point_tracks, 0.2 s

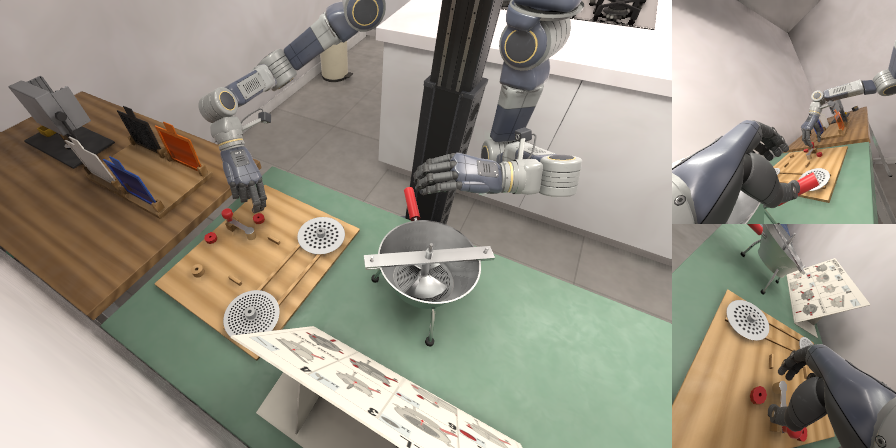R -210 -59 885, -5 75 66, 54 58 -61, 45, tips 15 17 124, 24 76 125, 6 76 125, -10 40 66, -22 39 59. L 195 -88 737, -67 27 70, 74 34 58, 45, tips 14 -17 124, 21 -76 125, 4 -77 125, -12 -78 122, -27 -79 109. Base. Camera 710, -5 -65 -76
0: (246.6, 158.5, 0.805)
1: (247.3, 193.0, 0.905)
2: (257.3, 206.8, 0.865)
3: (0.015, 0.017, 0.124)
4: (0.024, 0.076, 0.125)
5: (0.006, 0.076, 0.125)
6: (-0.010, 0.040, 0.066)
7: (-0.022, 0.039, 0.059)
10: (482.0, 159.0, 0.654)
11: (436.2, 187.5, 0.756)
12: (418.2, 174.8, 0.719)
13: (0.014, -0.017, 0.124)
14: (0.021, -0.076, 0.125)
15: (0.004, -0.077, 0.125)
16: (-0.012, -0.078, 0.122)
17: (-0.027, -0.079, 0.109)
base: (0.000, 0.000, 0.000)

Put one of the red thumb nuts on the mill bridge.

0: (244.3, 168.0, 0.814)
1: (248.9, 198.3, 0.920)
2: (258.8, 212.8, 0.882)
7: (-0.022, 0.040, 0.059)
10: (475.8, 169.4, 0.675)
11: (432.2, 195.9, 0.777)
12: (414.3, 183.9, 0.740)
13: (0.015, -0.017, 0.124)
14: (0.021, -0.077, 0.125)
17: (-0.027, -0.080, 0.109)
